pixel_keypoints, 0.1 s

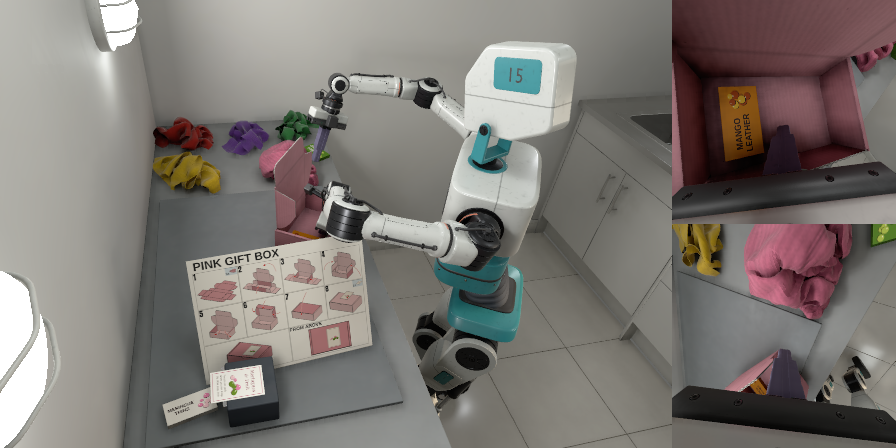R -70 -229 1686, -30 88 37, 86 7 51, 0. L -43 21 1596, -19 41 89, 35 -82 45, 0. Base. Camera 1932, 6 -78 -63

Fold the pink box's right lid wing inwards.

R485351493471400493477401493 L492492506487511506485519505 B500500500
